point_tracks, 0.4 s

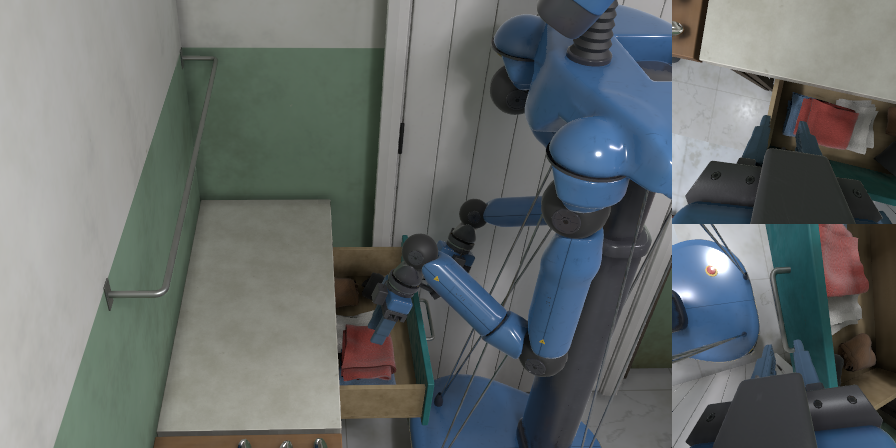R 264 169 1861, -37 87 32, -92 -29 -26, 28. L 90 238 1581, -38 81 45, -8 -51 85, 38. Base. Camera 2014, 2 -79 -62
0: (456.0, 248.1, 1.822)
1: (444.7, 290.3, 1.867)
2: (428.3, 285.3, 1.855)
10: (398.3, 288.8, 1.527)
11: (374.1, 322.1, 1.606)
12: (377.5, 339.0, 1.556)
base: (0.000, 0.000, 0.000)

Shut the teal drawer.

0: (455.8, 248.0, 1.823)
1: (444.5, 290.2, 1.868)
2: (428.1, 285.2, 1.855)
10: (404.2, 318.3, 1.446)
11: (377.0, 349.6, 1.527)
12: (380.3, 369.1, 1.479)
